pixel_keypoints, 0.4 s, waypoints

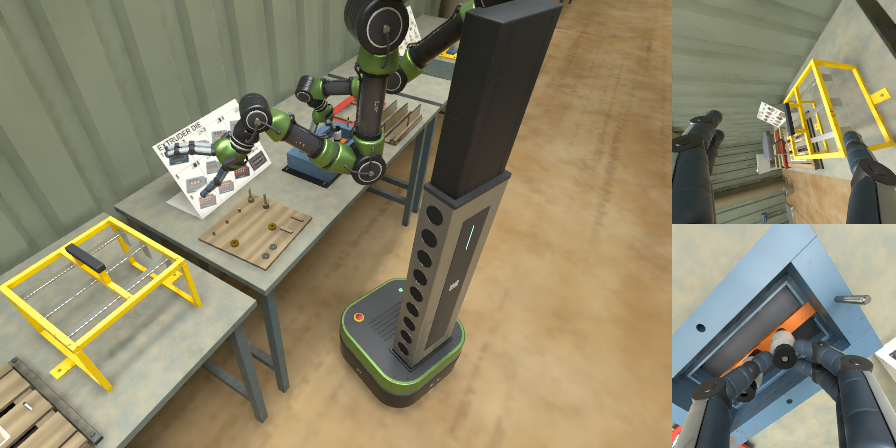R -59 -351 1657, -6 75 66, -93 20 -32, 22, tips 0 -21 145, 12 19 146, -12 18 146. L -374 -130 1014, -91 41 6, 32 63 71, 126, tips 0 75 145, 12 -74 147, -12 -74 147. Base. Camera 1846, 1 -73 -68

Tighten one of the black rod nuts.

R484332502486368509484377492t500499501i500501500m500502501 L395393500369452500336390500 B500500500
